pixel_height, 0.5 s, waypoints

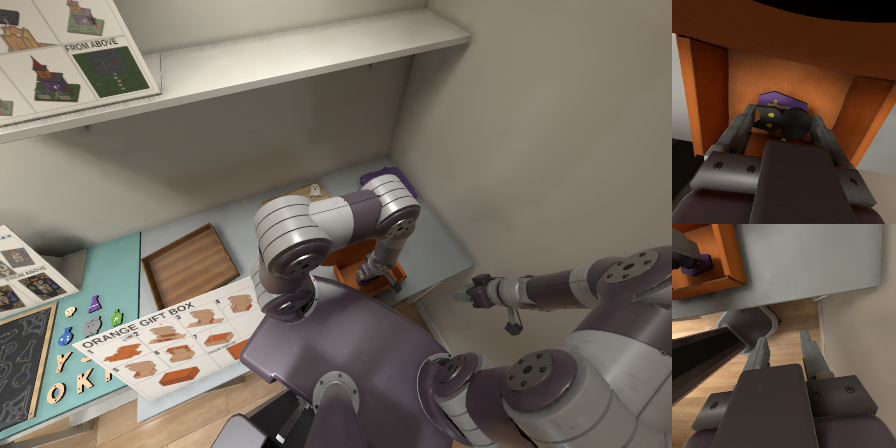R 391 702 174, -18 95 25, 91 6 42, 45. L 123 799 265, -6 99 10, 91 2 41, 77. Base. Camera 863, 0 86 51, 100 0 0

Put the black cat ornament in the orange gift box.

R462291161 L367275028500500499514 B500501499
